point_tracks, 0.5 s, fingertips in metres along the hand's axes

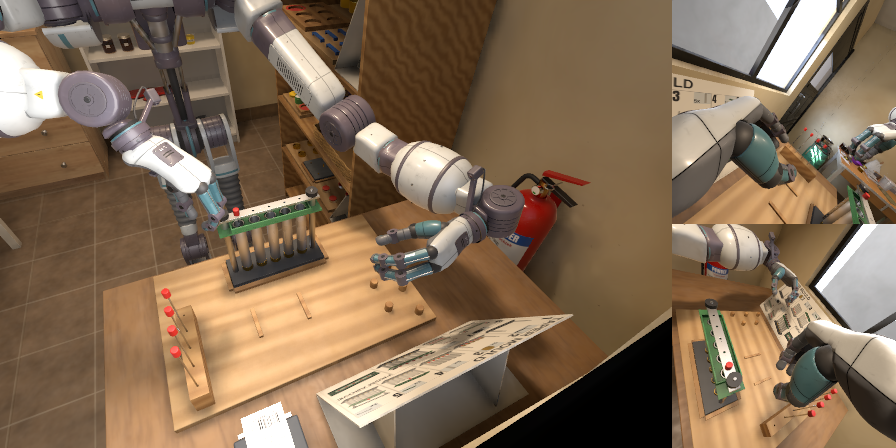R -265 -17 709, -3 71 71, 91 31 -27, 24, tips 21 36 153, 34 80 155, 9 80 154. L 92 52 705, -94 12 33, 20 -59 78, 42, tips 22 -27 153, 30 -89 155, 6 -89 154. Base. Camera 807, 4 -71 -71
0: (182.7, 163.6, 0.624)
1: (190.4, 210.8, 0.715)
2: (208.6, 217.5, 0.703)
3 thumb: (0.021, 0.036, 0.153)
4 index: (0.034, 0.080, 0.155)
5 middle: (0.009, 0.080, 0.154)
10: (446.8, 243.7, 0.665)
11: (384.1, 239.6, 0.729)
12: (380.9, 260.4, 0.680)
13 thumb: (0.022, -0.027, 0.153)
14 index: (0.030, -0.089, 0.155)
15 middle: (0.006, -0.089, 0.154)
base: (0.000, 0.000, 0.000)

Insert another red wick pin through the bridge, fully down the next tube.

0: (146.5, 211.5, 0.572)
1: (156.8, 258.4, 0.658)
2: (180.8, 260.6, 0.656)
4 index: (0.034, 0.080, 0.154)
10: (447.1, 243.7, 0.666)
11: (384.5, 239.6, 0.730)
12: (381.2, 260.4, 0.681)
13 thumb: (0.022, -0.026, 0.153)
15 middle: (0.006, -0.090, 0.155)
